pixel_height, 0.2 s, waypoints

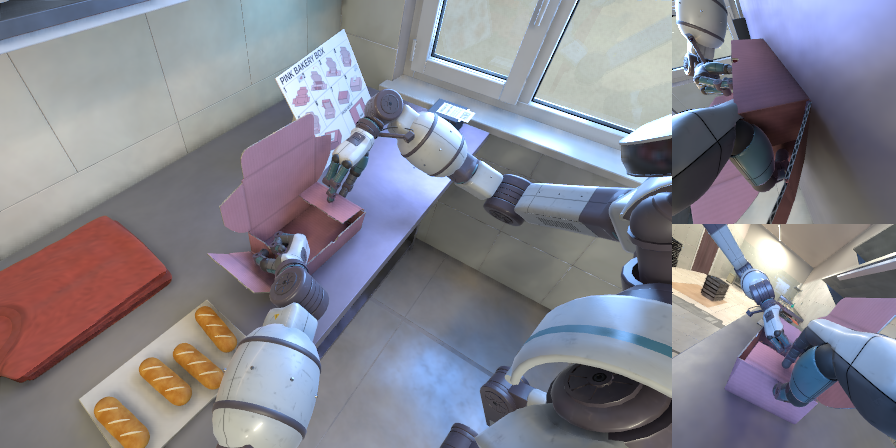R 34 652 712, -27 91 -32, -58 -42 -70, 17, tips 22 34 153, 22 88 155, 8 54 93. L -141 698 562, -78 39 49, -56 -5 -83, 0, tips 24 -45 133, 29 -64 135, 9 -56 78. Camera 738, 3 73 68, 100 -4 0

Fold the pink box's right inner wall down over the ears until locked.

R335197072515499487494t500501500i501492500m500500499 L262249031505501505500t502489495i501510494m500500500
